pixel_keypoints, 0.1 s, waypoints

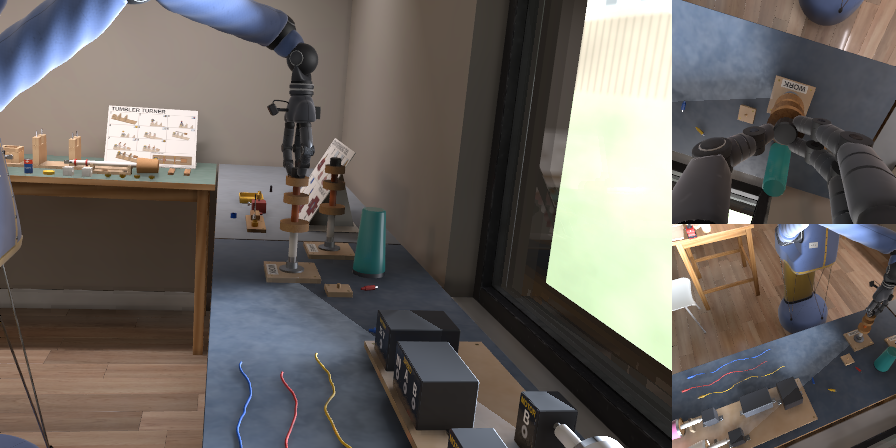R -92 -139 1711, -4 99 15, -38 -16 91, 18, tips 0 -22 176, 15 20 177, -15 17 176. Base. Camera 529, 7 -97 -22

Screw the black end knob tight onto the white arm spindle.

R466347488464420502462417494t500530486i500477491m500482493 B500500501
